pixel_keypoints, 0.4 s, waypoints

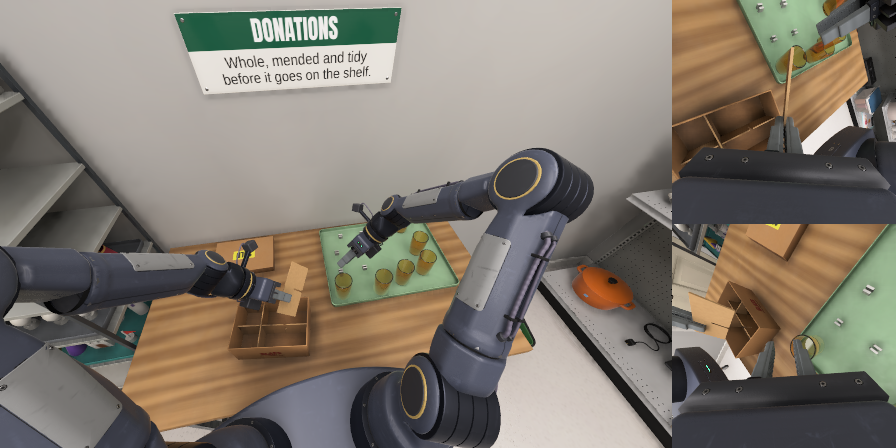R 26 111 738, -60 64 48, 48 -19 86, 26. L -132 190 637, 56 43 71, 79 -5 -60, 2. Base. Head -15 47. Camera 800, 0 -68 -74

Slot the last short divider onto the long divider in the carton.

R519527515506570557516558539 L423602474442633494438631480 B500500500
